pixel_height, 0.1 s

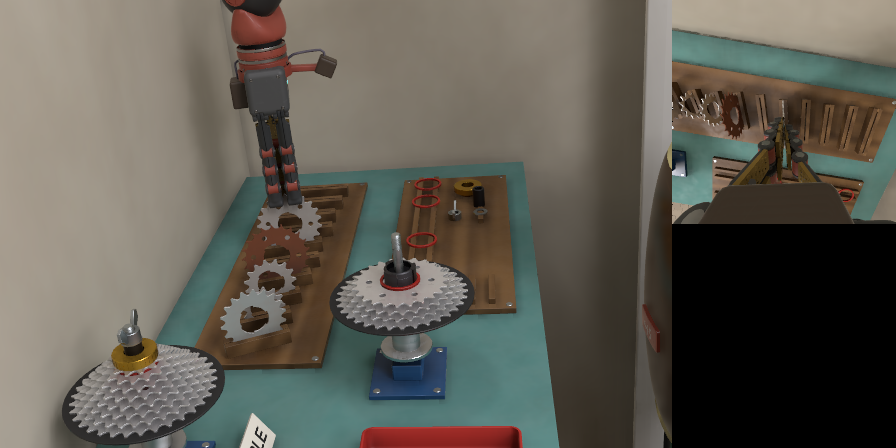R -128 485 1136, 1 100 -3, -7 4 100, 1. Base. Camera 577, -5 43 90, 99 12 0

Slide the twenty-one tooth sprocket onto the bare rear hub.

R282185101500500500499
